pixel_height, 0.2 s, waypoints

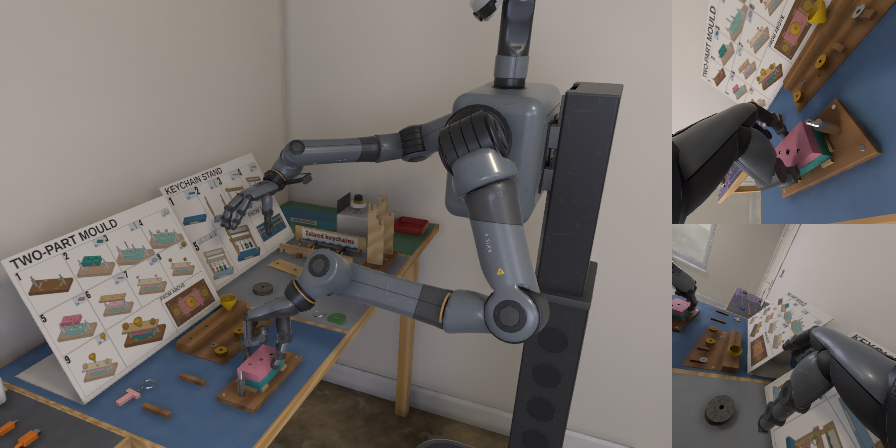R -220 524 1325, -17 91 -37, -72 -37 -58, 96, tips 17 -13 122, 29 106 123, 6 107 125, -18 107 121. L -145 629 899, -18 90 -39, 96 7 -27, 28, tips 17 -16 123, 26 -75 125, 6 -45 63, -14 -43 56. Camera 682, 0 36 93, 100 -1 0

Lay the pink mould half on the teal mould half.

R250227157t500500500i500500500m500500500r500500500 L259357052500500500503t500503500i500497500m500500500r500500500
